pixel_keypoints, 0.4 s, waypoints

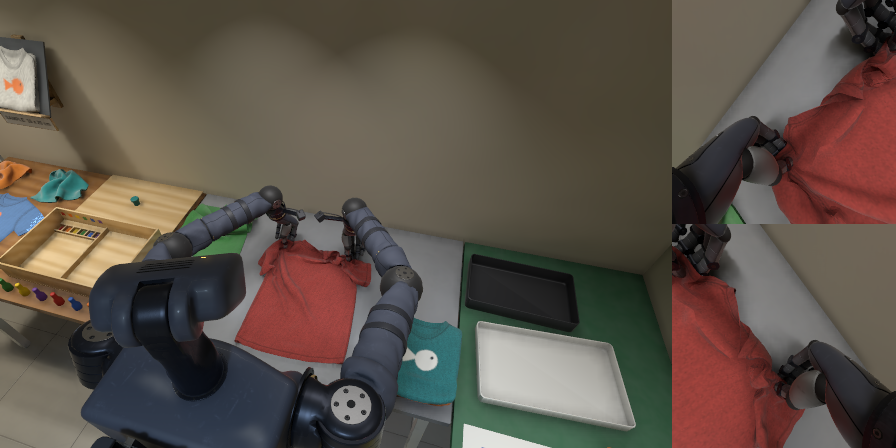R 42 108 1266, 0 94 35, 3 -35 94, 0, tips 16 43 123, 21 57 126, 4 53 125, -13 48 122, -28 50 109. L -170 70 1313, -18 89 41, -46 29 -84, 0, tips 17 -44 122, 20 -58 125, 4 -52 124, -12 -50 122, -27 -52 110. Base. Camera 1020, -2 -69 -72

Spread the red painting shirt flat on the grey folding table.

R512496500512549500512546500t501515494i499485494m500496497r500500500l500500500 L454482500t500486494i500513495m501503499r500500500 B500500500
